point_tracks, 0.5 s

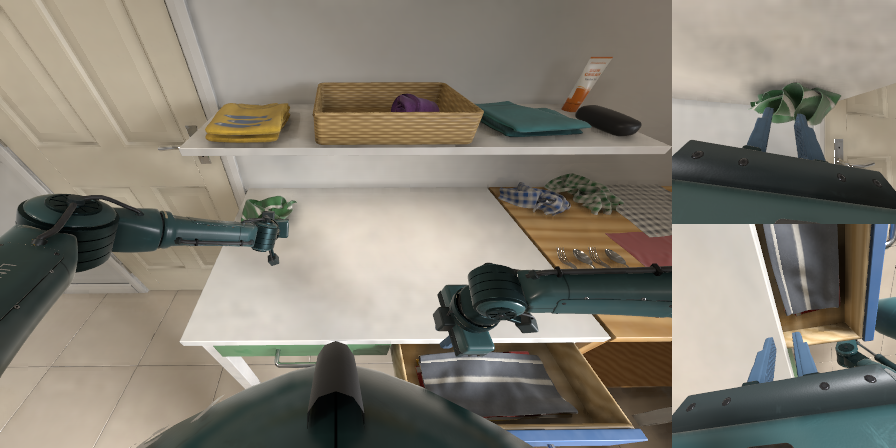R 225 231 496, 0 65 76, 1 76 -65, 24. L -203 -3 757, -16 -14 98, -99 -3 -17, 30. Base. Head 0 43. Camera 1401, 0 -73 -68
0: (467.6, 312.9, 0.405)
1: (440.1, 323.3, 0.510)
2: (446.5, 345.5, 0.481)
10: (266.4, 228.2, 0.640)
11: (262.8, 221.7, 0.753)
12: (279.0, 222.3, 0.761)
base: (0.000, 0.000, 0.000)
head: (0.000, 0.750)

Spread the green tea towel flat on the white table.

0: (467.6, 312.9, 0.405)
1: (440.1, 323.2, 0.510)
2: (446.5, 345.5, 0.481)
10: (270.3, 226.0, 0.668)
11: (265.8, 220.4, 0.781)
12: (282.4, 221.0, 0.790)
head: (0.002, 0.748)
